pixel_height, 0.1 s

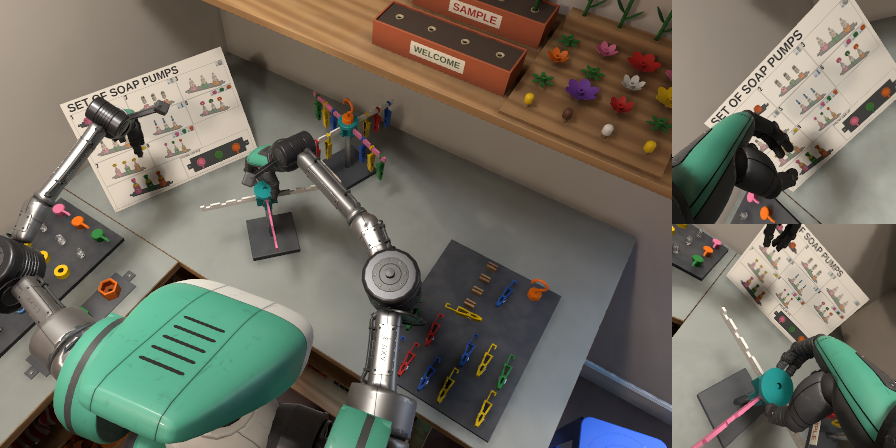R -165 977 798, -1 100 0, -68 0 73, 44, tips 15 15 124, 24 75 125, 6 74 125, -10 42 56, -22 42 51. L -464 949 895, 1 100 1, 34 0 -94, 20, tips 14 -29 124, 23 -65 125, 7 -64 125, -10 -40 66, -21 -39 60. Base. Camera 1181, 0 82 58, 100 0 0

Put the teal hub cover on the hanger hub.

R264187198500500500485t501512498i499493499m500495499r500500501l501499501 L137146232500500500499t500501500i500500500m500500500r500500500l500500500 B500500500
